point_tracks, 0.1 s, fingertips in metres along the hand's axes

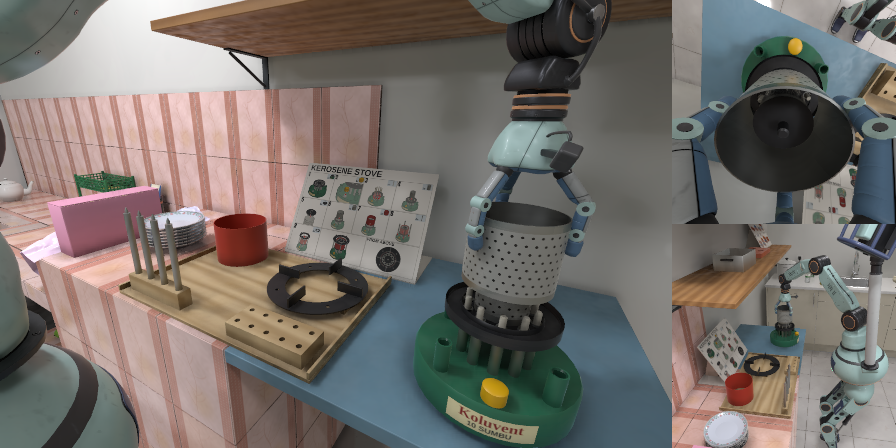R 247 13 437, 0 95 32, -77 -21 61, 113, tips 0 -65 147, 57 32 147, -54 32 147. Base. Camera 406, 1 -95 -32
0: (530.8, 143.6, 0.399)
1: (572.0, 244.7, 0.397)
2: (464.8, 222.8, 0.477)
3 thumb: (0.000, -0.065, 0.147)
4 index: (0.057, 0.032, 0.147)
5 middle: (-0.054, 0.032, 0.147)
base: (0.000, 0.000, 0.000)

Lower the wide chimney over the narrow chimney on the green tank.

0: (526.3, 165.1, 0.407)
1: (559.8, 262.5, 0.410)
2: (467.3, 240.7, 0.482)
3 thumb: (0.000, -0.044, 0.148)
4 index: (0.026, 0.015, 0.145)
5 middle: (-0.024, 0.018, 0.144)
